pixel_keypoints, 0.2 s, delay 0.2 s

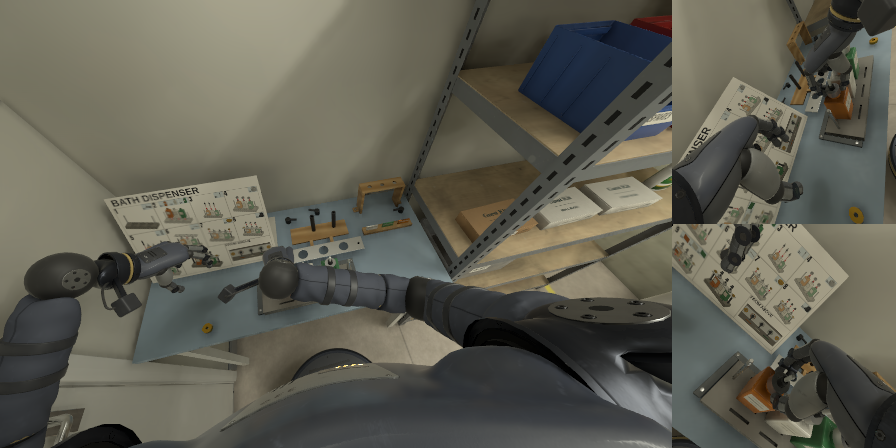R -161 141 630, -1 58 82, -37 -76 53, 24, tips 15 26 124, 25 66 125, 7 64 124, -9 41 58, -21 40 52. L -351 125 551, 0 57 82, -52 70 -49, 62, tips 15 -8 125, 24 -85 125, 6 -85 125, -10 -40 66, -21 -39 60. Base. Camera 739, 0 -58 -82

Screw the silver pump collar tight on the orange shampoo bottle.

R431544496442580503442566492t503511498i498492498m500497500r499501498l500502498 L327540500344593503370557497t500500500i500499500m500500500r500500499l500500500 B500500500
